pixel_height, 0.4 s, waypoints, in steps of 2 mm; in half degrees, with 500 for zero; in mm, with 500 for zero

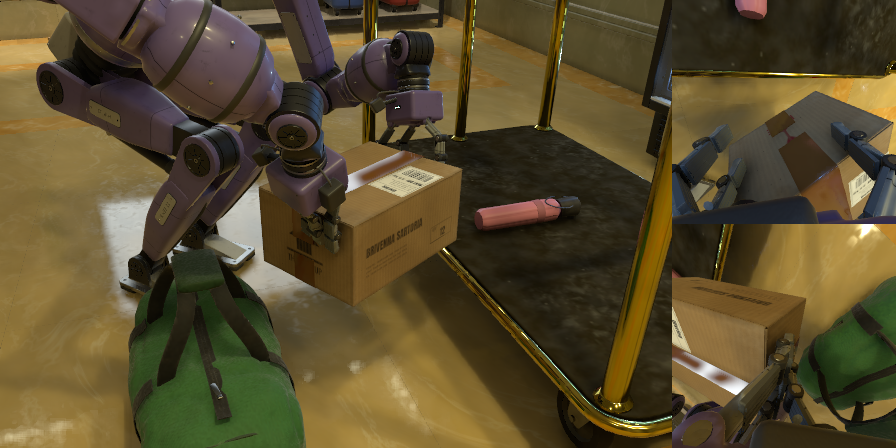R -30 495 891, 10 92 39, -71 34 -61, 0. L 156 519 1169, 4 92 -39, 53 -35 -77, 128. Camera 878, 0 47 88, 100 1 0

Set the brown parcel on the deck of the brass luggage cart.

R352208210504517496501 L451166197497518502500
